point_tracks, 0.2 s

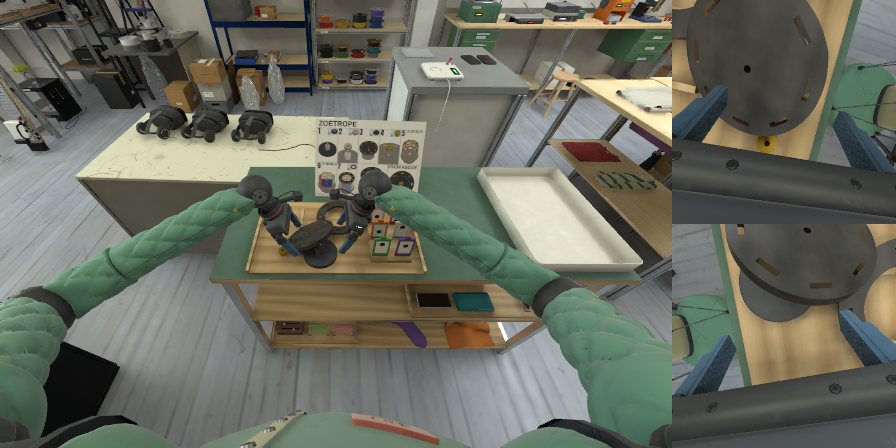R 18 35 825, -41 64 66, -4 -73 68, 108. L -125 43 823, 42 62 67, 4 72 -69, 110. Base. Head 0 48. Camera 743, 0 -66 -75
0: (358.4, 208.6, 0.746)
1: (341.9, 250.4, 0.781)
2: (339.7, 219.5, 0.868)
10: (273.7, 212.0, 0.743)
11: (294.0, 253.1, 0.778)
12: (296.7, 221.8, 0.868)
base: (0.000, 0.000, 0.000)
head: (0.007, 0.837)

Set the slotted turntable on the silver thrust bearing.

0: (357.6, 198.1, 0.766)
1: (345.4, 238.1, 0.800)
2: (340.2, 218.5, 0.871)
10: (270.4, 211.3, 0.751)
11: (293.0, 251.7, 0.778)
12: (291.7, 223.8, 0.876)
head: (0.006, 0.835)
